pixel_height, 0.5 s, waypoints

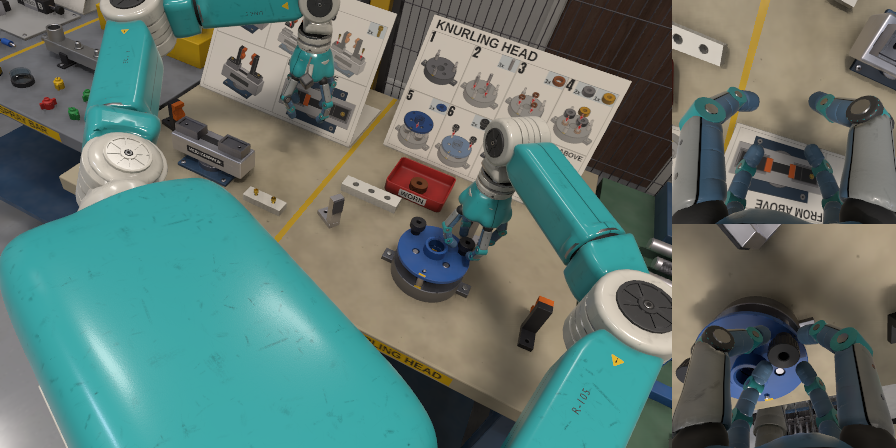R 304 589 553, 0 100 -1, 3 -1 -100, 36, tips 0 -25 123, 25 0 123, 0 25 123, -24 0 123. L 13 528 817, 0 100 1, -76 1 -64, 59, tips 0 36 123, 36 0 123, 0 -36 123, -37 0 123. Base. Camera 681, 9 72 69, 99 -13 0

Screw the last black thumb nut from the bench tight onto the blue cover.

R467242092500507500488t500507500i493500500m500493500r509500500 L307106153500500500501t500499500i500500500m500500500r500500500 B500500500
